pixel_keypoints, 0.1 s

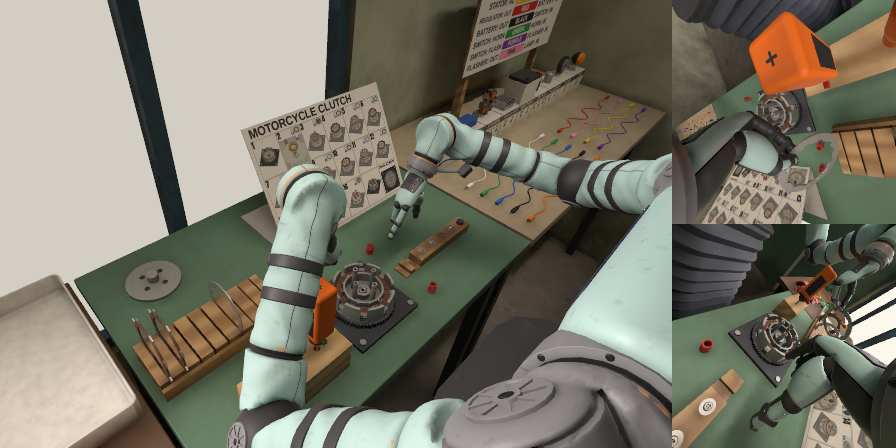R 145 2 923, -6 76 65, -65 46 -60, 58, tips 13 -9 104, 13 87 105, 5 36 63. L -58 55 734, -57 21 80, -79 -41 -45, 0, tips 13 -34 104, 20 -44 105, 7 -42 105. Base. Camera 709, 6 -76 -65

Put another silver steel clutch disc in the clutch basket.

R576431500575488498557512502t500500500i500500500m500500500 L528549499480543502488552502t500485494i499506497m498508495 B500500500
